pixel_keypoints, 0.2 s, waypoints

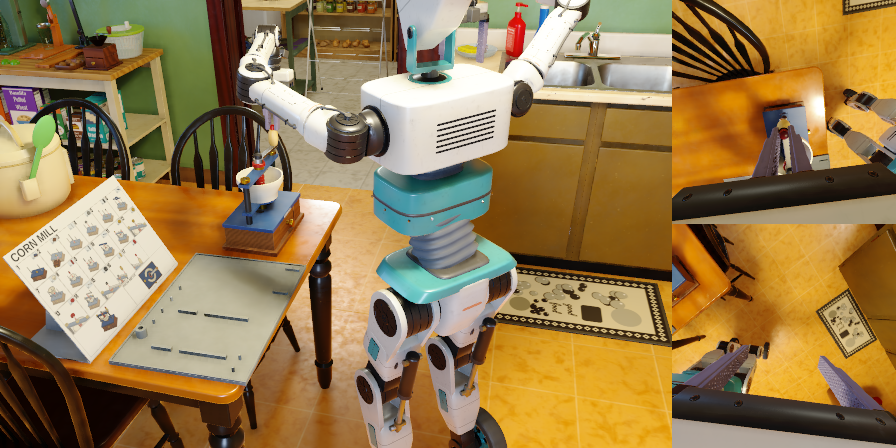R 372 -479 1889, 3 87 49, 86 -27 43, 128. L -188 -294 1903, 1 90 44, 96 11 -25, 15. Base. Camera 1732, -3 -87 -49

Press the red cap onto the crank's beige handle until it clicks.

L434292500440352501433351499 B500500500
